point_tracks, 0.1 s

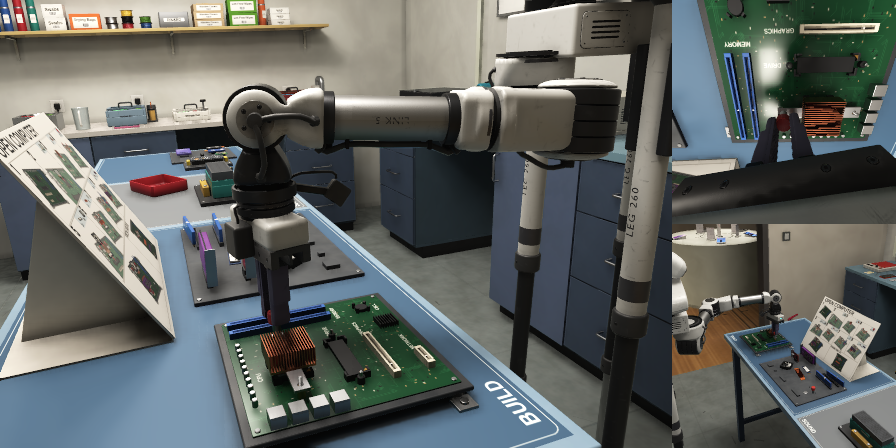R -71 101 601, 5 95 30, 52 23 -82, 16. Base. Camera 335, -5 -95 -30
0: (265.4, 210.6, 0.565)
1: (267.9, 303.2, 0.616)
2: (281.0, 314.6, 0.586)
base: (0.000, 0.000, 0.000)

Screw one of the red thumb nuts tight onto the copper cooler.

0: (265.8, 210.3, 0.566)
1: (272.6, 304.8, 0.611)
2: (276.7, 312.0, 0.593)
